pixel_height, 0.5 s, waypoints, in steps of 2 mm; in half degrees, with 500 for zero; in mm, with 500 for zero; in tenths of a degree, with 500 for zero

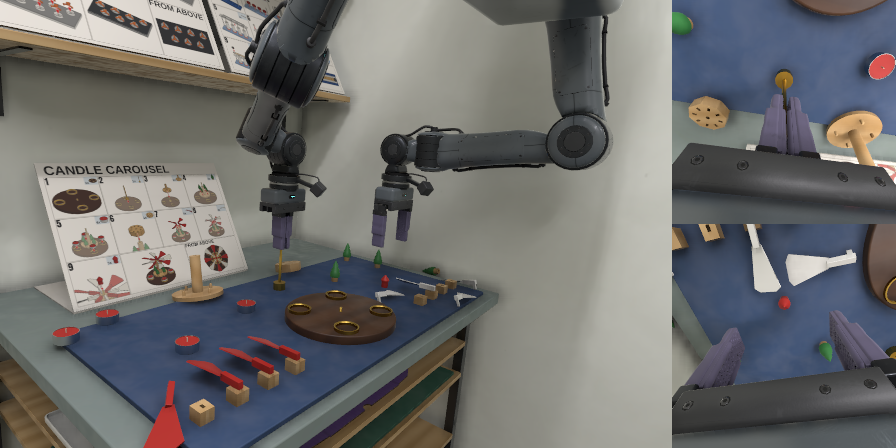R 145 223 1009, 0 100 0, -63 0 -78, 94. L -106 237 948, 0 100 0, -62 0 -79, 5. Base. Camera 1203, 1 19 98, 100 -7 0

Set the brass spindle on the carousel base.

R389237490 L281234492501500499495
